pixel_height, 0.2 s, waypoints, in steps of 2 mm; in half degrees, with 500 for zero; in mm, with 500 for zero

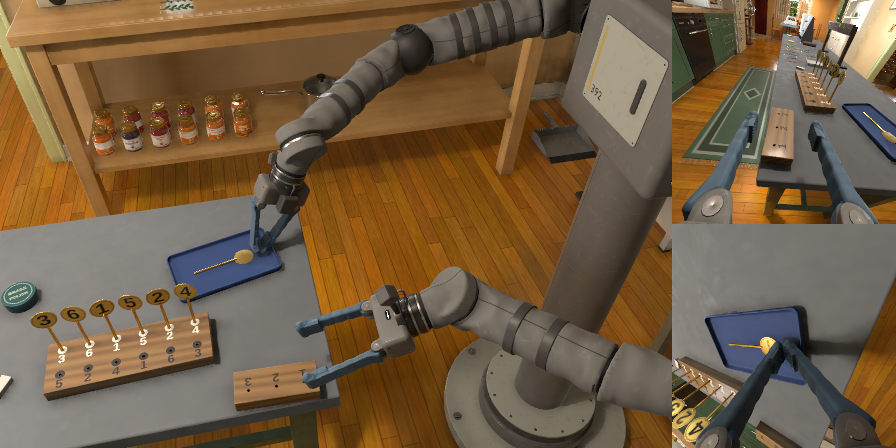R -174 851 825, -40 90 -19, 81 44 38, 0. L -55 780 518, -93 34 -15, -16 0 99, 80. Camera 1693, -1 69 72, 100 2 0

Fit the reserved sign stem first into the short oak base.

R262245419500500500501 L309352456
